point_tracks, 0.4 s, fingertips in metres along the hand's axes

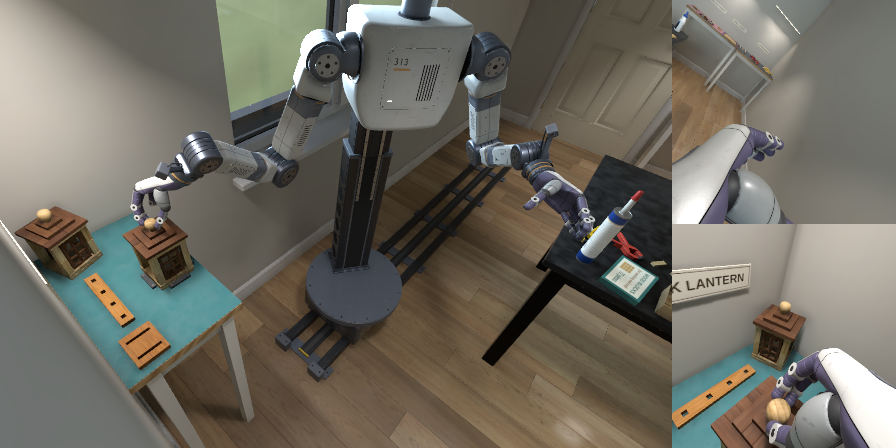R -439 -7 862, -24 89 38, -94 -30 13, 20, tips 15 28 124, 24 63 125, 6 63 125, -10 43 56, -22 42 51. L 474 -15 782, -55 64 -53, -83 -43 35, 96, tips 15 12 123, 21 -106 124, 4 -106 125, -13 -107 122, -28 -104 102. Base. Camera 815, 8 -71 -70
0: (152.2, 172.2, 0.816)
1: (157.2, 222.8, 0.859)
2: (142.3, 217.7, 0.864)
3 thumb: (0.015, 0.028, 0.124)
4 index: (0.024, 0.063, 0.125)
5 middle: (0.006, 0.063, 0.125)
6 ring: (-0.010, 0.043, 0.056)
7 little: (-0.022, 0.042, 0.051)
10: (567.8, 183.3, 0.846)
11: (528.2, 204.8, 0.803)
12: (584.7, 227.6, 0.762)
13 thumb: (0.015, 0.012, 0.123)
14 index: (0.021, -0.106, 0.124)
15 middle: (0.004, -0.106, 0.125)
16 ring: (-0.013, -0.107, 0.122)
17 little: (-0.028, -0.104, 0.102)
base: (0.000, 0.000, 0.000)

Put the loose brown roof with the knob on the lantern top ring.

0: (152.7, 173.7, 0.819)
1: (154.9, 223.1, 0.863)
2: (145.5, 219.8, 0.866)
3 thumb: (0.019, 0.049, 0.118)
4 index: (0.022, 0.050, 0.121)
5 middle: (0.006, 0.054, 0.121)
6 ring: (-0.010, 0.044, 0.056)
7 little: (-0.021, 0.041, 0.051)
10: (567.8, 183.3, 0.846)
11: (528.3, 204.8, 0.803)
12: (584.7, 227.6, 0.762)
